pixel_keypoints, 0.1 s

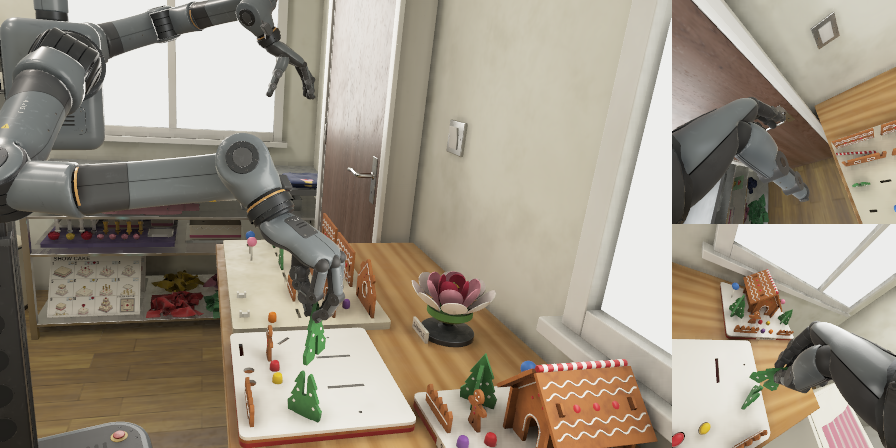R -28 116 737, -1 96 27, 88 14 -45, 1, tips 17 38 124, 24 55 125, 6 56 125, -14 42 56. L -122 -351 1421, -8 95 29, -88 7 -46, 96, tips 17 13 122, 29 -106 123, 6 -107 125, -18 -107 121. Base. Camera 513, 8 -95 -29

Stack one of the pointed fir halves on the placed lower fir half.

R475515495470637494480641496t502512496i499493497m500496498r500500500 L456234500
